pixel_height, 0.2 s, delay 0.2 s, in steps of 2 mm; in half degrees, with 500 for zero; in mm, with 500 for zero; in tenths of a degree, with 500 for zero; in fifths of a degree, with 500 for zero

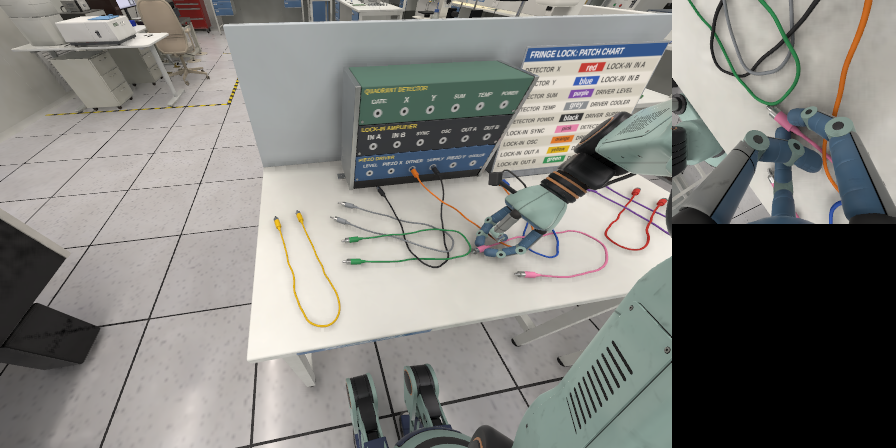R 325 399 287, -48 86 -16, 81 51 29, 21, tips 0 29 108, 13 6 146, -12 6 146. Base. Head -9 49. Camera 1276, 0 75 66, 100 0 0

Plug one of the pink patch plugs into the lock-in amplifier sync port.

R483246436500500500482t500500501i487498493m514498492 B500500500 E499500
